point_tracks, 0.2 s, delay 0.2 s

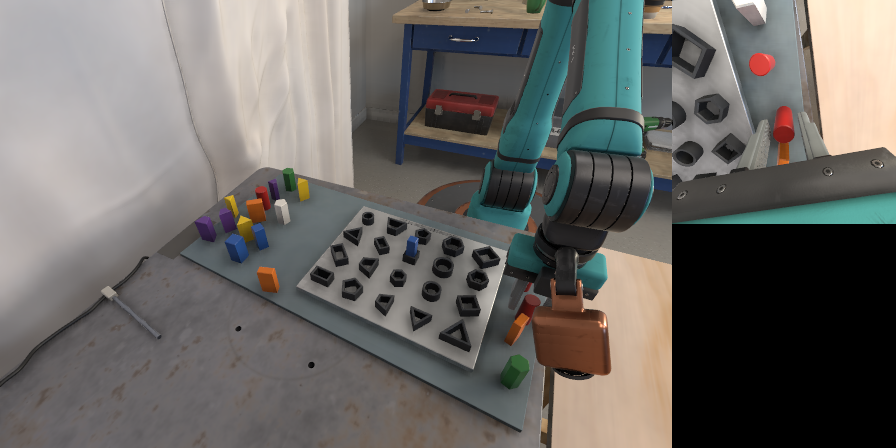R 306 129 533, 6 75 66, 89 26 -37, 35. Camera 1244, -6 -75 -65
0: (557.7, 252.2, 0.454)
1: (509.9, 298.5, 0.544)
2: (548.5, 310.9, 0.523)

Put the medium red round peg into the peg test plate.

0: (557.0, 252.5, 0.455)
1: (521.2, 302.5, 0.538)
2: (535.3, 307.0, 0.531)
